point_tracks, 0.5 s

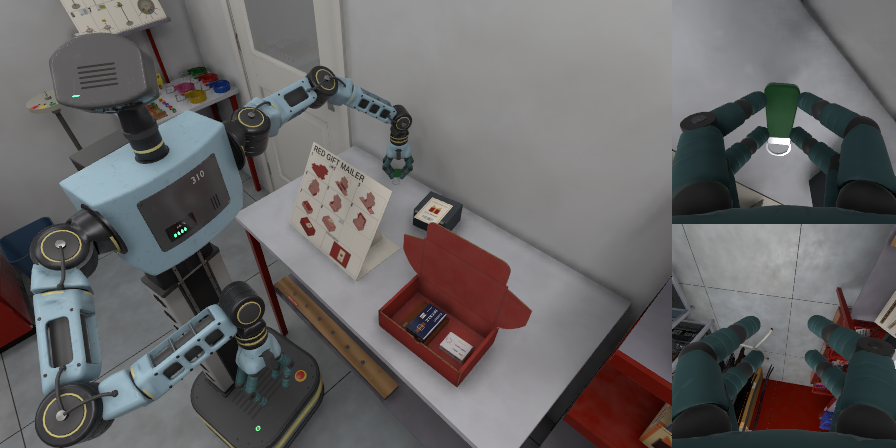R -139 338 854, 15 87 47, 71 -43 56, 40, tips 18 -28 131, 19 28 131, -19 28 131, -19 -28 131. L 223 -185 1475, 9 71 70, 99 2 -14, 24, tips 18 18 130, 19 -22 130, -19 -22 130, -19 13 130. Base. Camera 991, -8 -71 -70
0: (254.2, 343.3, 0.797)
1: (256.3, 394.9, 0.837)
2: (279.5, 376.2, 0.871)
3: (0.018, -0.028, 0.131)
4: (0.019, 0.028, 0.131)
5: (-0.019, 0.028, 0.131)
6: (-0.019, -0.028, 0.131)
10: (397.8, 143.5, 1.390)
11: (403.4, 171.7, 1.471)
12: (390.9, 171.6, 1.478)
13: (0.018, 0.018, 0.130)
14: (0.019, -0.022, 0.130)
15: (-0.019, -0.022, 0.130)
16: (-0.019, 0.013, 0.130)
base: (0.000, 0.000, 0.000)

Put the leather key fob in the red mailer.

0: (253.9, 343.4, 0.797)
1: (256.1, 394.9, 0.837)
2: (279.2, 376.2, 0.871)
4: (0.019, 0.028, 0.132)
10: (399.3, 129.1, 1.327)
11: (402.6, 159.6, 1.408)
12: (393.9, 159.2, 1.414)
13: (0.018, 0.008, 0.127)
14: (0.019, -0.002, 0.123)
15: (-0.019, -0.008, 0.125)
16: (-0.019, -0.001, 0.124)
